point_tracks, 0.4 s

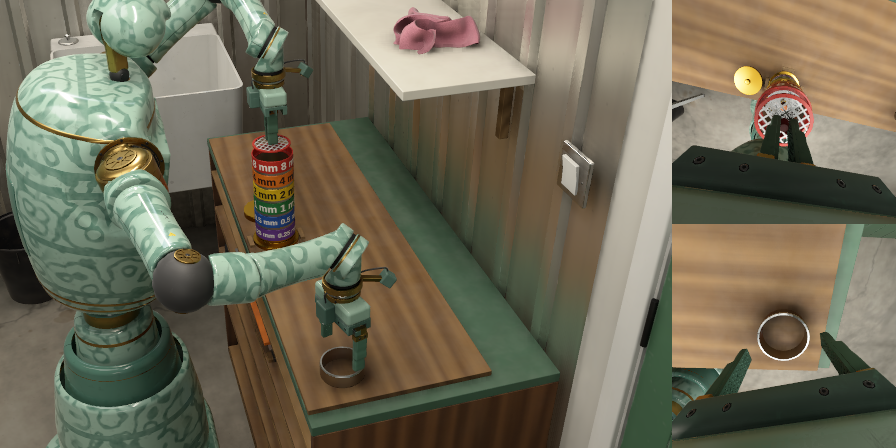R 11 220 1493, 0 84 54, 53 46 -72, 97. L -136 -185 1756, 0 84 54, 29 52 -80, 12. Base. Camera 1076, 0 -84 -55
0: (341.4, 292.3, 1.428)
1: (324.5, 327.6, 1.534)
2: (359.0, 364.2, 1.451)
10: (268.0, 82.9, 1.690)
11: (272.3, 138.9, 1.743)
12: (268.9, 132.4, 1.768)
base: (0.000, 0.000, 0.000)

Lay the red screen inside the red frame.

0: (342.2, 301.2, 1.440)
1: (325.4, 335.6, 1.547)
2: (359.8, 372.3, 1.463)
10: (268.4, 91.3, 1.700)
11: (272.0, 145.5, 1.758)
12: (269.8, 141.4, 1.774)
